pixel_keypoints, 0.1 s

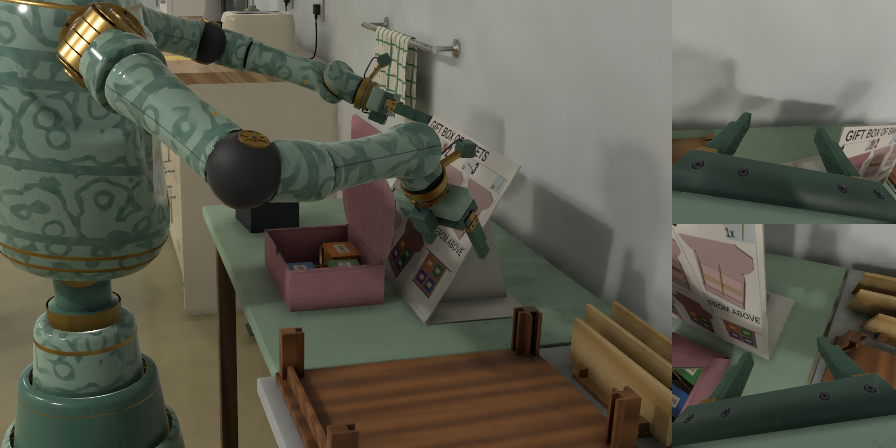R 185 28 1481, 40 63 67, 74 21 -64, 88. L 188 -220 2013, 91 40 -14, -19 9 -98, 88. Base. Camera 1412, 1 -95 -30

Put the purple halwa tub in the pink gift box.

R592450500 L531324505575366505582367505 B500500500
